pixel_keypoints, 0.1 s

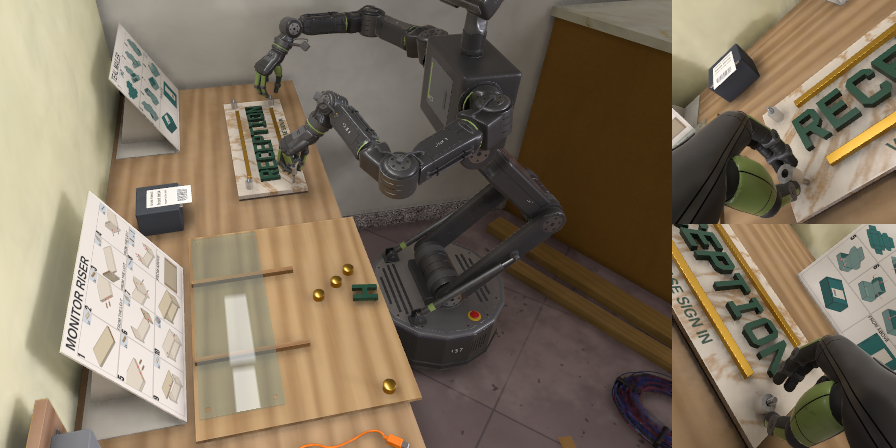R -227 -459 1944, -3 77 64, -75 40 -52, 29, tips 15 25 124, 24 69 126, 6 69 125, -10 40 66, -21 39 60. L -120 -161 1594, -3 76 65, 98 -11 18, 11, tips 14 -33 125, 23 -59 126, 6 -60 126, -10 -43 55, -22 -42 50. Base. Camera 984, 1 -76 -65

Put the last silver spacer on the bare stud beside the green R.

R432252500441298501427305499t500499500i500500500r500500500l500500500 L456361501460414501453415502t502483495i498511496m500508497r500500500l501500500
